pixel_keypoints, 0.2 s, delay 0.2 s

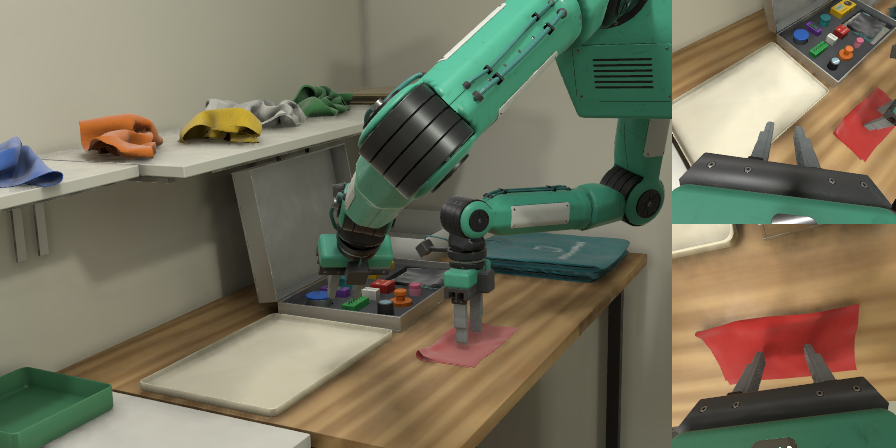R 239 191 1699, 6 98 21, 49 -21 85, 58. L 14 107 1535, -15 62 77, 98 1 19, 30. Base. Camera 585, -4 -98 -21

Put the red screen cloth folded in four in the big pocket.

R629567501623673501639653501 B500500500
